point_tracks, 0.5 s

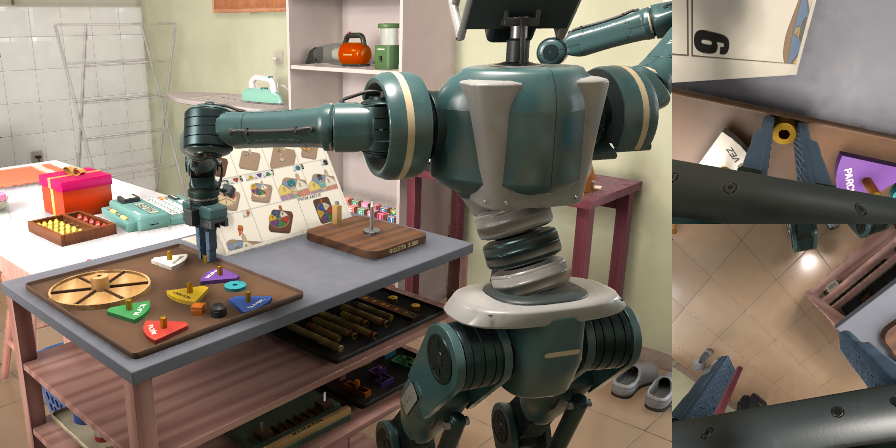R 476 -177 1587, 1 96 28, -97 8 -25, 110. L -291 69 1579, 1 96 27, 70 19 -68, 22. Base. Camera 530, -1 -96 -28
0: (548.6, 91.5, 1.553)
1: (569.7, 143.5, 1.603)
2: (518.7, 146.5, 1.571)
10: (203.2, 202.1, 1.546)
11: (211.8, 255.6, 1.565)
12: (201.0, 251.5, 1.594)
base: (0.000, 0.000, 0.000)

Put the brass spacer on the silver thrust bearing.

10: (210.0, 190.5, 1.541)
11: (215.5, 243.3, 1.567)
12: (210.3, 241.5, 1.580)
